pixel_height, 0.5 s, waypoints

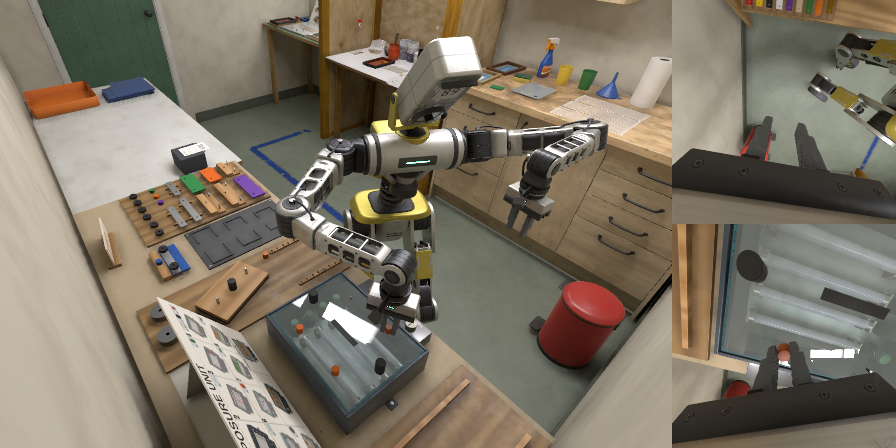R 137 783 556, 0 100 0, -93 0 37, 16. L 513 686 819, 0 100 0, -53 0 85, 32. Base. Camera 888, 1 64 77, 100 -1 0

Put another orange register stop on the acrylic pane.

R387329094500500500484 B500500500
